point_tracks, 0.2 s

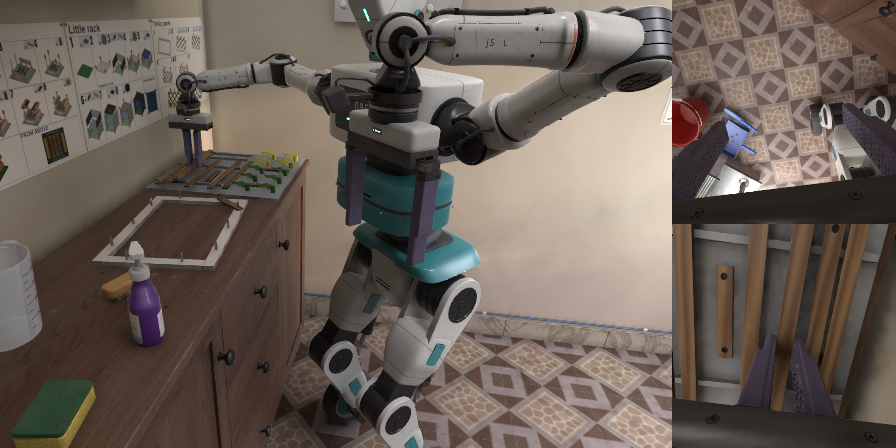R -467 -200 1550, -4 91 42, -99 -10 13, 17. L 66 15 668, -4 91 42, -56 -37 74, 128. Base. Camera 529, 4 -91 -42
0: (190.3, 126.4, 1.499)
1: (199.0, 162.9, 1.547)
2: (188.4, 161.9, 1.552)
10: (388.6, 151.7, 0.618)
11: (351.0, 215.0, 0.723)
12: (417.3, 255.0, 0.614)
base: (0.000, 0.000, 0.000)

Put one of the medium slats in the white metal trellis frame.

0: (189.6, 117.0, 1.468)
1: (196.1, 154.3, 1.518)
2: (190.1, 153.9, 1.520)
10: (388.8, 151.7, 0.618)
11: (351.1, 215.0, 0.723)
12: (417.4, 255.1, 0.613)
